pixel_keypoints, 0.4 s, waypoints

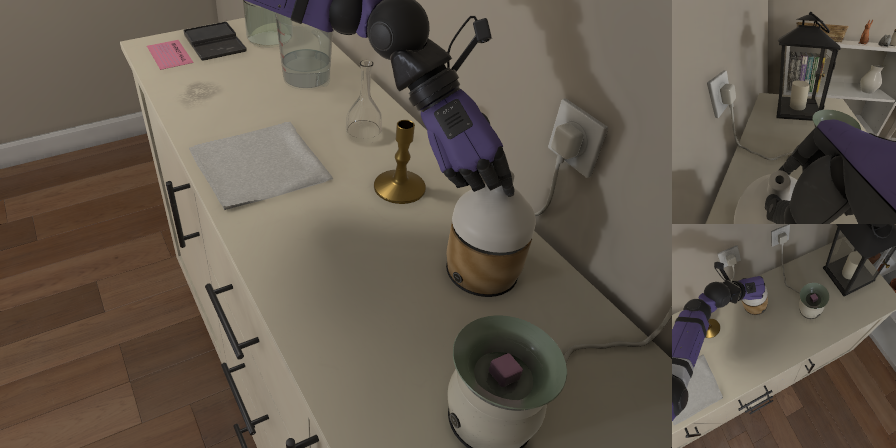R 217 -57 802, 53 56 64, 17 67 -72, 4, tips 15 29 121, 15 64 122, 7 32 70, -8 29 64, -17 31 56. Camera 670, 1 -74 -67

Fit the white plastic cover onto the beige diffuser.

R626352510660434507666449511t502518493i503481495m500500501r500500499l501500501
